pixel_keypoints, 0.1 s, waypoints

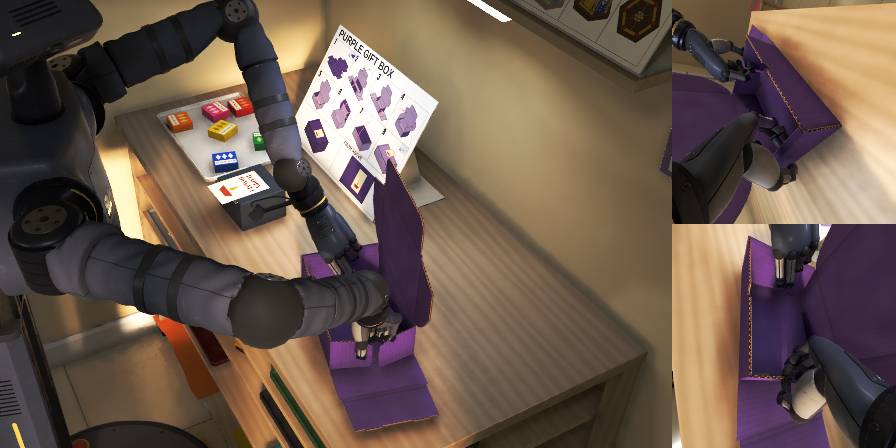R 50 232 1549, -9 88 47, 32 -43 85, 0, tips 14 37 105, 20 52 103, 7 45 62, -10 43 56, -22 42 50. L 15 78 1729, 39 47 79, -34 -73 60, 37, tips 16 -24 123, 24 -78 125, 6 -75 124, -10 -41 63, -22 -40 57. Base. Camera 1178, 0 -79 -62

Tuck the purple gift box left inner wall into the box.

R535617505525704504528695504t507522486i503486491m500499501r500499500l500500501 L484515503504544501511572504t500496500i500506500m500504500r500500501l500501501 B500500500
